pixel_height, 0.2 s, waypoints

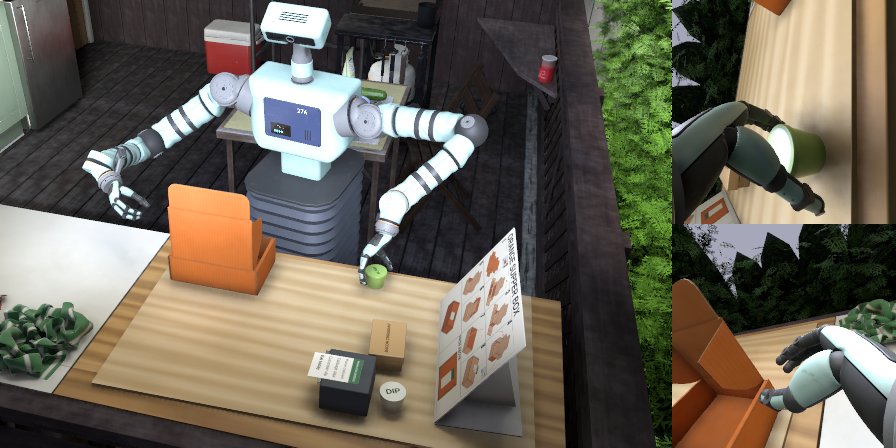R -484 1085 1637, 90 38 -21, -23 0 -97, 33, tips 13 16 105, 17 63 106, 4 62 105. L 155 1222 1557, 21 94 -27, 78 0 62, 81, tips 13 12 102, 18 -86 105, 4 -87 105. Base. Camera 1263, 2 56 83, 100 -4 0

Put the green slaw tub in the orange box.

R141208178500500500500t500500500i500500500m500501500 L375273041500500500496t500495501i500506500m500506500 B500500500
